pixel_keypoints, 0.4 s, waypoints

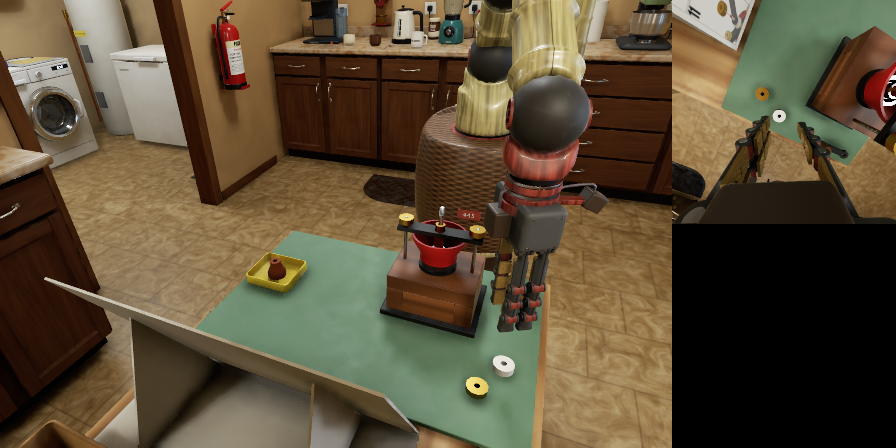R 246 116 618, 5 85 52, -8 -52 85, 44. Camera 1399, -5 -86 -51

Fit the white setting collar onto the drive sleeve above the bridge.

R681593559682709556654664548
